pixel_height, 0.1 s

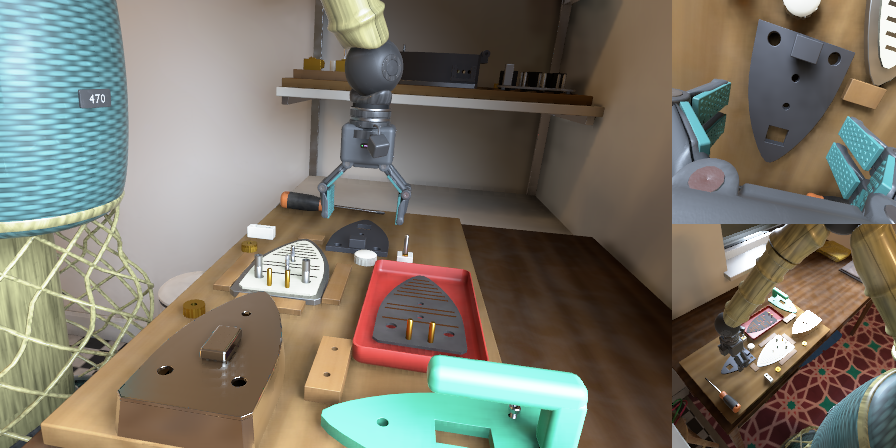R 57 222 735, 1 100 0, -99 1 16, 105. Camera 280, 2 31 95, 100 -5 0

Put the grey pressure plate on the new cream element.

R361228035500500500500
